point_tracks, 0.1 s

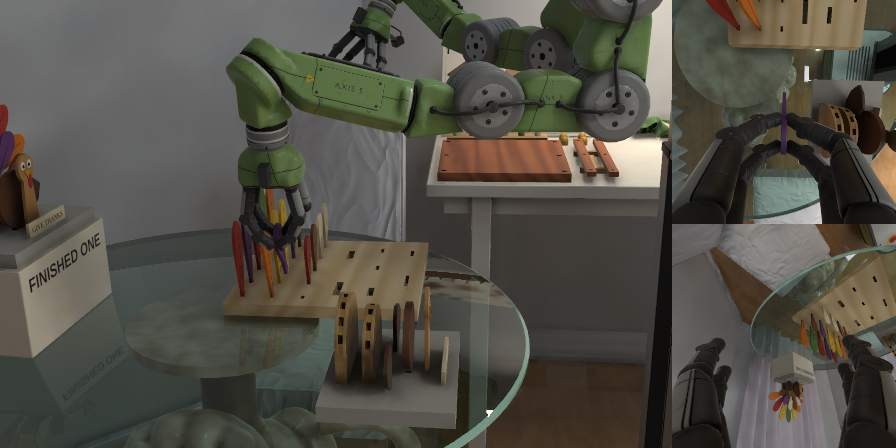R 30 -325 1943, -43 90 -4, 57 24 -78, 126, tips 18 -74 147, 18 74 147, -18 74 147, -18 -74 147. L -86 16 1323, 6 87 49, 99 2 -15, 0, tips 18 8 146, 18 -8 146, -18 -8 146, -18 8 146. Base. Camera 651, -3 -95 -32
0: (372.6, 24.1, 1.948)
1: (329.7, 69.8, 2.001)
2: (369.1, 77.4, 1.886)
3: (0.018, -0.074, 0.147)
4: (0.018, 0.074, 0.147)
5: (-0.018, 0.074, 0.147)
6: (-0.018, -0.074, 0.147)
10: (269.5, 160.7, 1.264)
11: (283.7, 234.2, 1.322)
12: (270.2, 233.9, 1.325)
13: (0.018, 0.008, 0.146)
14: (0.018, -0.008, 0.146)
15: (-0.018, -0.008, 0.146)
16: (-0.018, 0.008, 0.146)
base: (0.000, 0.000, 0.000)

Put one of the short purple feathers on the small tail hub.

0: (372.5, 24.1, 1.947)
1: (329.7, 69.8, 2.000)
2: (369.1, 77.4, 1.886)
10: (271.4, 181.0, 1.201)
11: (288.9, 249.8, 1.272)
12: (275.1, 249.5, 1.276)
13: (0.019, -0.005, 0.140)
14: (0.018, 0.010, 0.137)
15: (-0.018, 0.010, 0.136)
16: (-0.018, -0.010, 0.137)
